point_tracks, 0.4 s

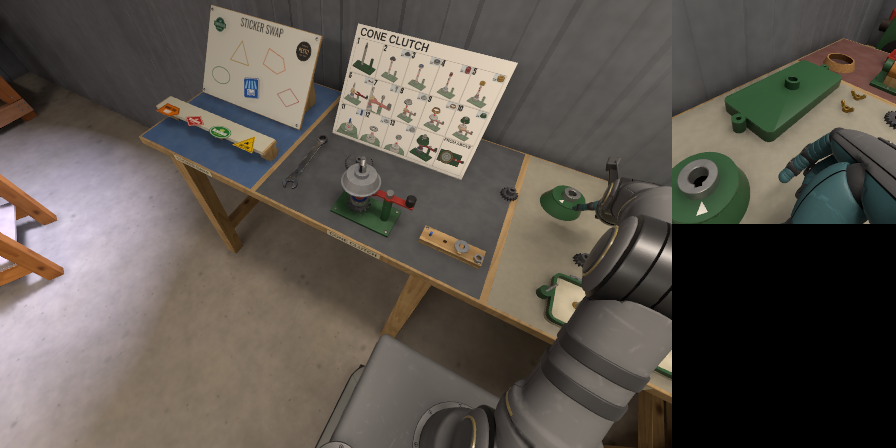R 582 -27 684, -6 -3 100, 95 29 6, 29, tips 13 11 104, 13 68 105, 5 36 62. Base. Camera 1459, 0 -55 -83
0: (645.8, 210.6, 0.564)
1: (578.8, 208.1, 0.682)
2: (597.9, 214.3, 0.685)
3: (0.013, 0.011, 0.104)
4: (0.013, 0.068, 0.105)
5: (0.005, 0.036, 0.062)
base: (0.000, 0.000, 0.000)

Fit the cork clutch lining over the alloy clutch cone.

0: (645.0, 210.2, 0.564)
1: (578.2, 207.9, 0.682)
2: (597.2, 214.0, 0.685)
base: (0.005, -0.019, 0.000)
